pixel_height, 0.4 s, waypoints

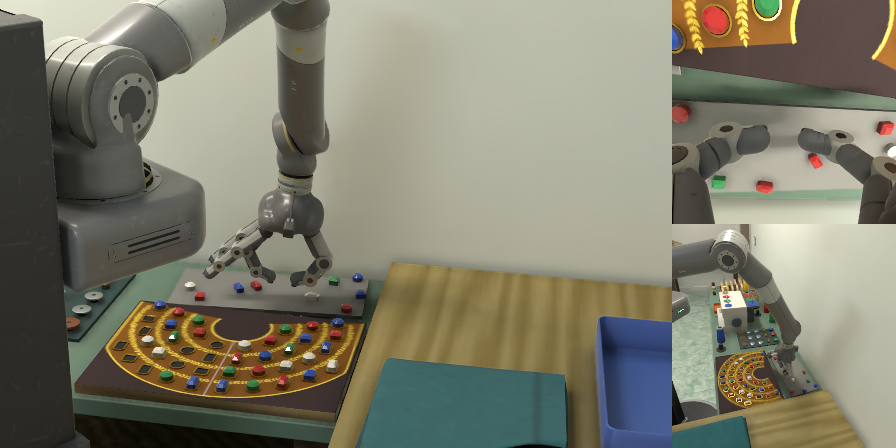R -78 831 1784, -11 99 1, -99 -11 6, 24, tips 0 -25 158, 30 125 156, 0 23 160, -30 125 157. Base. Camera 892, 1 37 93, 100 -2 0

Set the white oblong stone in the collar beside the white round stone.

R310276054501509499501t500500501i500500500m500500500r500500500 B500500500
